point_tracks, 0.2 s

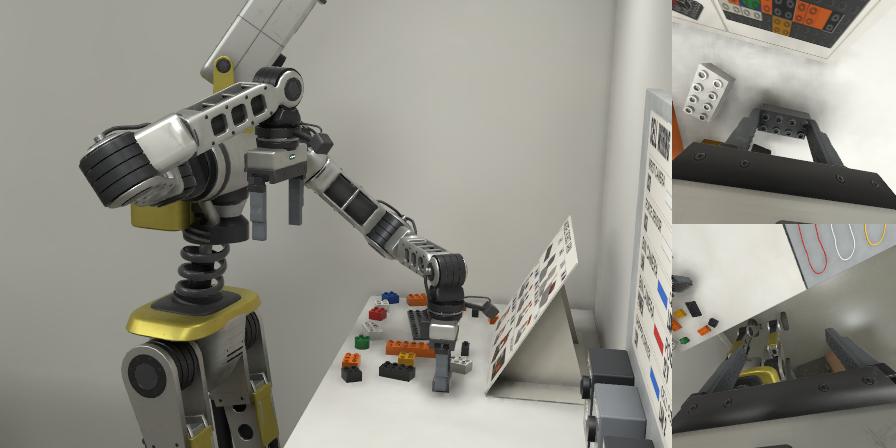R -89 1 1485, -1 98 21, -40 19 -89, 110. L 202 289 1829, -1 98 22, -20 21 -96, 63. Base. Camera 687, 1 -98 -21
0: (276.9, 145.8, 1.459)
1: (295.7, 215.7, 1.543)
2: (256.8, 231.9, 1.427)
10: (444.3, 315.4, 1.803)
11: (439.7, 384.1, 1.790)
12: (443.7, 368.1, 1.869)
base: (0.000, 0.000, 0.000)

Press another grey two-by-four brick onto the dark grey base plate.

10: (444.2, 308.2, 1.803)
11: (440.0, 375.8, 1.795)
12: (443.5, 362.2, 1.863)
